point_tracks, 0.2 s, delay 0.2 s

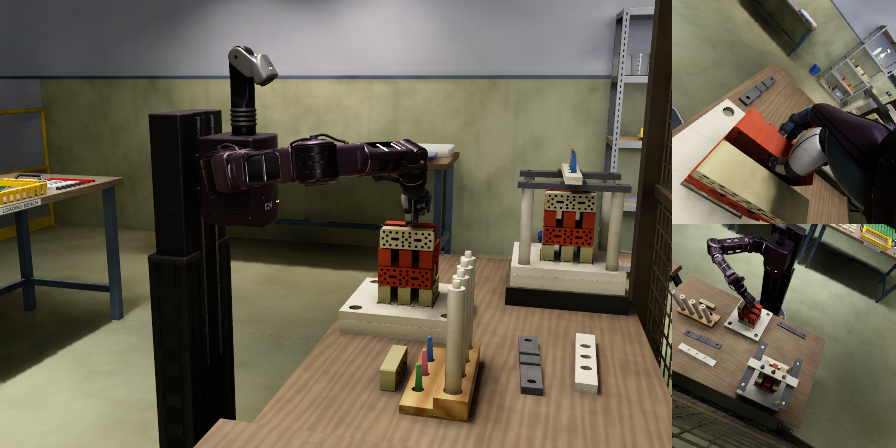R 179 2 1645, 0 98 21, 28 -20 94, 24, tips 12 22 104, 21 58 105, 5 59 105, -8 36 47, -18 35 43. Base. Camera 586, 0 -98 -21
0: (410.4, 174.4, 1.620)
1: (407.9, 225.8, 1.624)
2: (411.1, 222.0, 1.666)
3: (0.012, 0.022, 0.104)
4: (0.021, 0.058, 0.105)
5: (0.005, 0.059, 0.105)
6: (-0.008, 0.036, 0.047)
7: (-0.018, 0.035, 0.043)
base: (0.000, 0.000, 0.000)

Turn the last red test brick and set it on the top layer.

0: (410.4, 174.9, 1.621)
1: (408.4, 225.7, 1.632)
2: (410.5, 223.2, 1.660)
3: (0.014, 0.035, 0.100)
4: (0.020, 0.051, 0.103)
5: (0.005, 0.053, 0.103)
6: (-0.008, 0.036, 0.046)
